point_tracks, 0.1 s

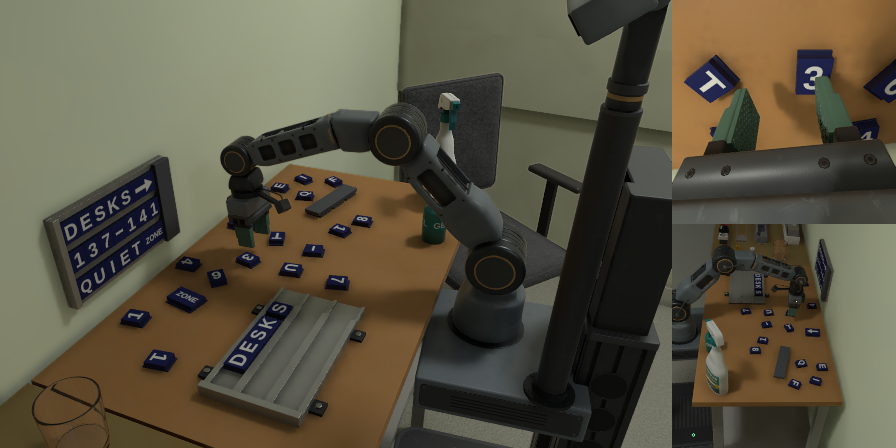R -184 24 1246, 7 89 46, -42 44 -79, 54. Base. Camera 690, 0 -87 -49
0: (245.6, 184.9, 1.191)
1: (261.7, 226.4, 1.276)
2: (244.1, 241.5, 1.217)
base: (0.000, 0.000, 0.000)

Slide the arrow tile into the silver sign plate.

0: (242.3, 174.1, 1.244)
1: (256.4, 214.2, 1.331)
2: (238.9, 228.1, 1.273)
base: (0.000, 0.000, 0.001)
